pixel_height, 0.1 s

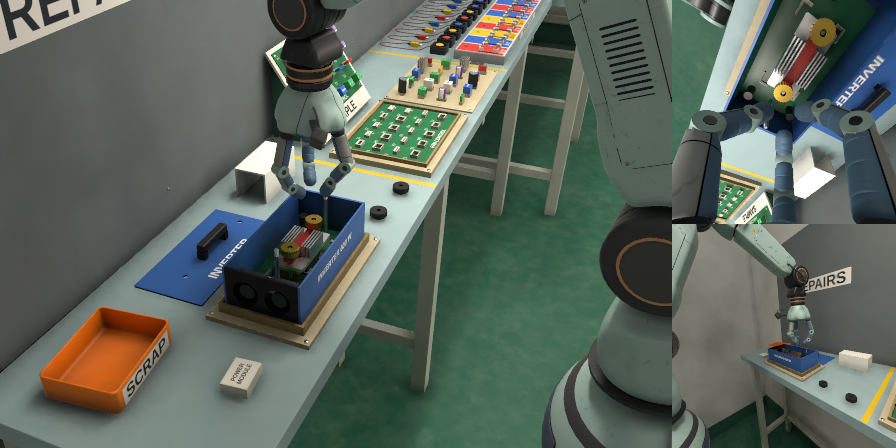R -32 490 854, 0 100 0, -93 0 37, 24, tips 0 -20 146, 17 10 145, -18 10 145. Base. Camera 613, 0 54 84, 100 0 0

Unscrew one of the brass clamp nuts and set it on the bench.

R313189117499500499503t500497501i501501501m499501501 B500500500
